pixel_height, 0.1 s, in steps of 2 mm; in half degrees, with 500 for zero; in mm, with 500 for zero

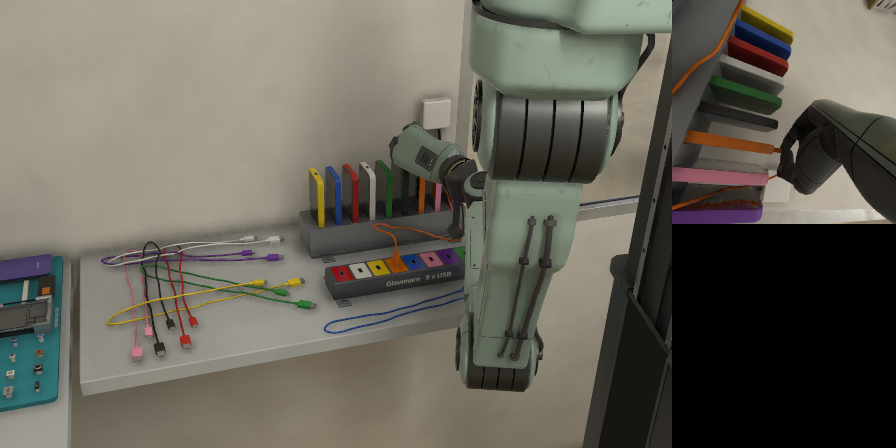R 155 576 1403, 13 14 98, -92 -35 18, 0, tips 19 50 128, 25 61 130, 8 54 75, -14 51 67. Camera 1612, 0 47 88, 100 1 0

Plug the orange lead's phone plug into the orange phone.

R417144518499500500500t505511492i503490491m500500502r500498505
